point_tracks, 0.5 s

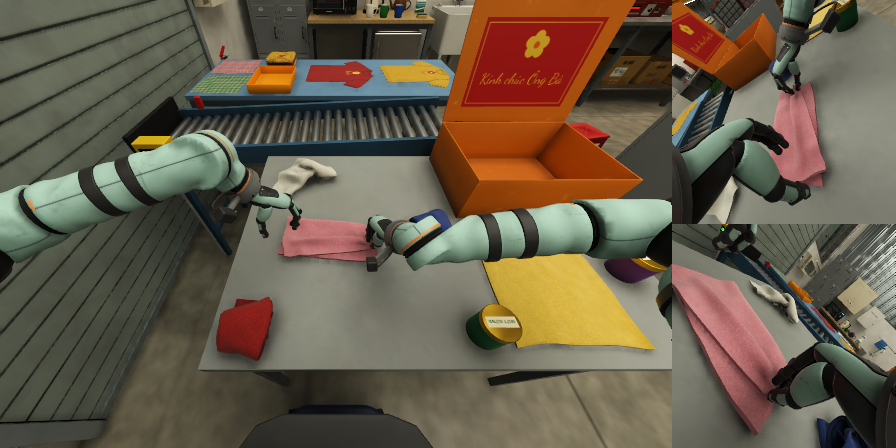R 89 44 554, -9 52 85, -24 -84 49, 6, tips 13 30 105, 18 48 107, 3 49 106. L -123 11 492, -9 73 68, -86 29 -42, 51, tips 13 -8 105, 18 -71 105, 4 -72 105. Base. Head 0 36. Camera 474, 0 -64 -77
0: (384.4, 213.5, 0.452)
1: (372.7, 245.3, 0.548)
2: (369.4, 236.2, 0.561)
3: (0.013, 0.030, 0.105)
4: (0.018, 0.048, 0.107)
5: (0.003, 0.049, 0.106)
10: (273.6, 180.8, 0.411)
11: (262.8, 232.9, 0.477)
12: (294.1, 223.0, 0.508)
13: (0.013, -0.008, 0.105)
14: (0.018, -0.071, 0.105)
15: (0.004, -0.072, 0.105)
base: (0.000, 0.000, 0.000)
head: (0.001, 0.621)

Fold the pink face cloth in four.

0: (384.8, 215.6, 0.452)
1: (372.8, 246.2, 0.549)
2: (370.2, 239.1, 0.559)
3: (0.017, 0.065, 0.087)
4: (0.015, 0.022, 0.094)
5: (0.004, 0.035, 0.099)
10: (273.8, 180.7, 0.411)
11: (262.8, 232.8, 0.477)
12: (294.3, 222.9, 0.508)
13: (0.013, -0.007, 0.104)
